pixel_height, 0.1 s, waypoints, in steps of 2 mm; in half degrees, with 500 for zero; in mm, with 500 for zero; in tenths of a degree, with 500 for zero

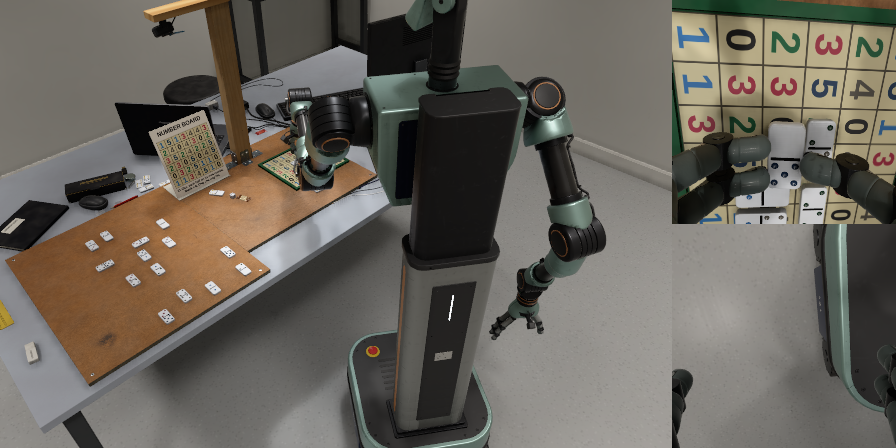R 528 1346 1064, 0 100 1, -100 0 -6, 126, tips 0 -75 146, 12 74 147, -12 74 147. L -149 1004 1552, -5 100 6, -68 -8 73, 18, tips 0 19 130, 12 -16 130, -12 -16 131. Base. Camera 1793, -2 64 77, 100 3 0

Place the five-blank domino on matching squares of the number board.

R516331223499500500500 L301158394500499500485t500497498i500503499m500502499 B501499501
